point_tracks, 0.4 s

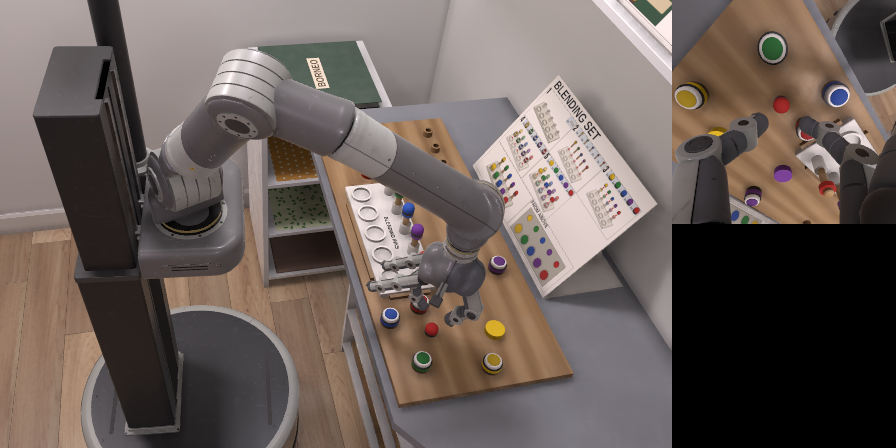R 191 161 1245, -10 66 75, -86 -43 26, 35, tips 0 -30 176, 30 125 157, 0 28 178, -30 125 157. Base. Camera 1098, 7 -68 -73
0: (451.2, 269.5, 1.155)
1: (449.6, 314.8, 1.237)
2: (423.2, 301.3, 1.252)
3: (0.000, -0.030, 0.176)
4: (0.030, 0.125, 0.157)
5: (0.000, 0.028, 0.178)
6: (-0.030, 0.125, 0.157)
base: (0.000, 0.000, 0.000)

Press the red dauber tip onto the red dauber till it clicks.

0: (450.2, 271.8, 1.161)
1: (448.7, 317.1, 1.243)
2: (422.2, 303.6, 1.257)
3: (0.000, -0.031, 0.176)
6: (-0.030, 0.124, 0.158)
